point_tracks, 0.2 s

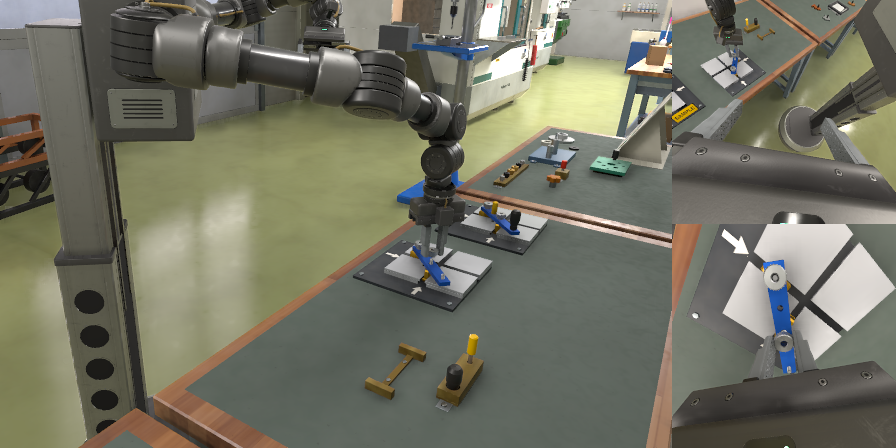R 214 58 1230, -3 92 39, 96 -8 28, 25. L -36 -423 1483, -4 88 -46, -100 -5 -1, 110. Base. Camera 610, 4 -92 -40
0: (437.2, 198.3, 1.183)
1: (422.2, 250.0, 1.224)
2: (440.8, 248.0, 1.236)
10: (323.8, 31.9, 1.538)
11: (297.3, 63.2, 1.482)
12: (345.9, 65.8, 1.483)
base: (0.000, 0.000, 0.000)

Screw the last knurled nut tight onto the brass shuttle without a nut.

0: (437.4, 198.1, 1.183)
1: (423.5, 249.8, 1.225)
2: (439.7, 248.1, 1.236)
10: (323.7, 31.9, 1.539)
11: (297.2, 63.2, 1.482)
12: (345.9, 65.8, 1.484)
base: (0.000, 0.000, 0.001)
